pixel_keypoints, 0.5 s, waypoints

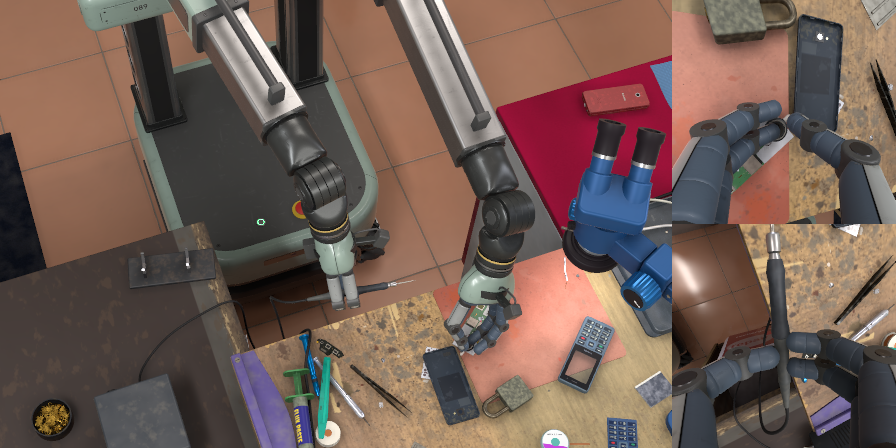R 17 112 1763, 16 69 70, 8 70 -71, 5, tips 0 -12 129, 12 10 131, -12 9 130. L 212 186 1764, -16 82 55, -91 9 -40, 5, tips 0 11 145, 12 -10 146, -12 -11 147. Camera 1737, 1 -49 -87

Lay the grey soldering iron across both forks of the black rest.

R444496508461572504453584508t500504497i500496498m500497499 L649585501624677501640673502t500500500i500500500m500496502
